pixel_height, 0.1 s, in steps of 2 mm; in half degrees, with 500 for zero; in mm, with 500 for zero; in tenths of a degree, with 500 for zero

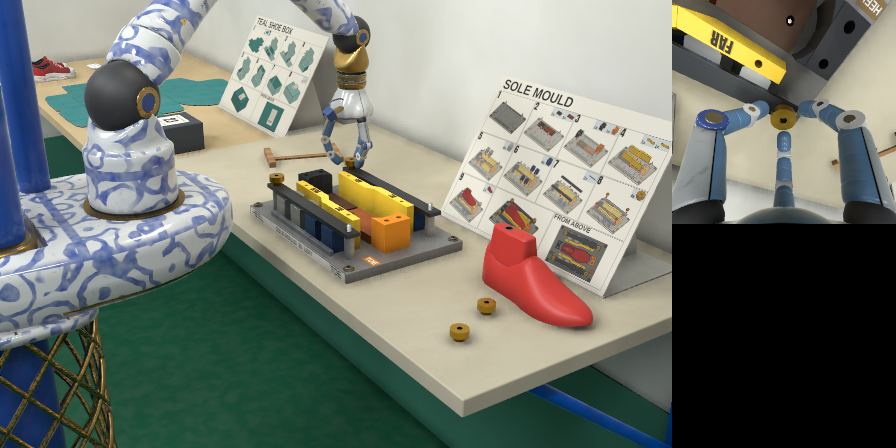R 23 573 1666, -1 100 0, -52 0 86, 39, tips 0 -28 146, 24 14 147, -24 14 146. Base. Camera 1487, -1 40 92, 100 1 0

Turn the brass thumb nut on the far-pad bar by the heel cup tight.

R351158456500468500500t500500500i500501500m501500500 B500500500
